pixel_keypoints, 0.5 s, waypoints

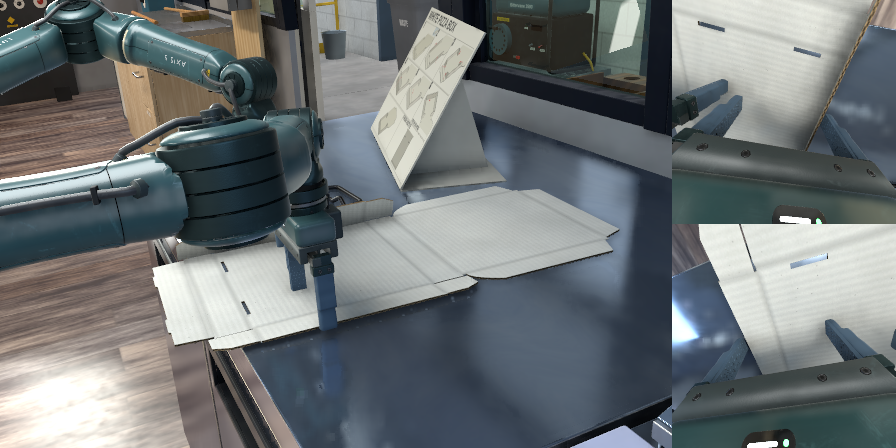R -30 93 868, 10 93 35, -34 -30 89, 109. L -92 5 1000, 13 95 27, -33 -22 92, 110. Camera 1339, -7 -92 -39

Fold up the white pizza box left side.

R468484489494656500460579500 L420406545417490556440543572
